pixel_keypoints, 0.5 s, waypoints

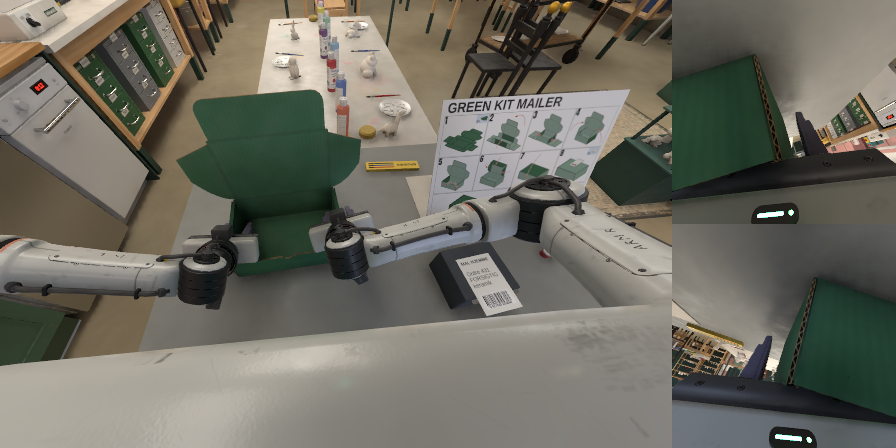R 6 -27 602, -5 -30 95, -96 26 4, 44. L -252 11 578, -21 -27 94, -98 2 -21, 44. Base. Head -5 57. Camera 513, 0 -55 -84

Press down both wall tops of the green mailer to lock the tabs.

R503498478514473482487480479 L389524480389500485412496480 B500500500
